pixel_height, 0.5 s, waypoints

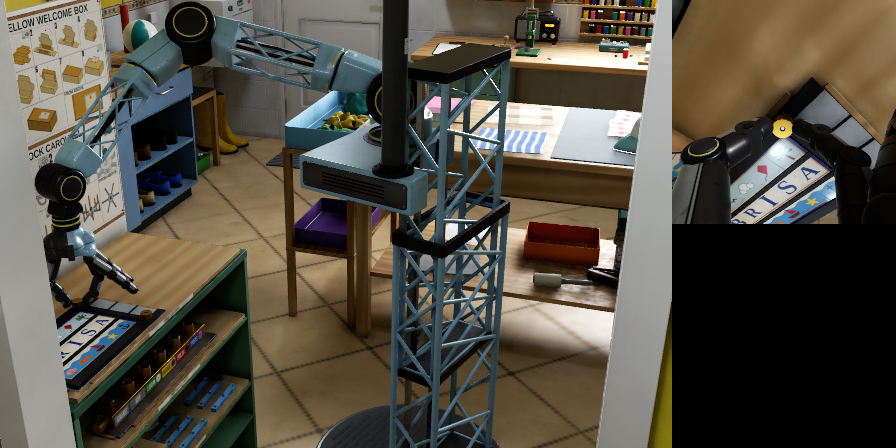R -605 926 1733, 0 100 0, 94 0 33, 20, tips 0 -25 176, 30 121 161, 0 19 178, -30 124 157. Base. Camera 978, 0 40 92, 100 1 0

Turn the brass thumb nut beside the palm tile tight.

R076296053500604500485t500506498i500491506m500493498r500485512 B500500500
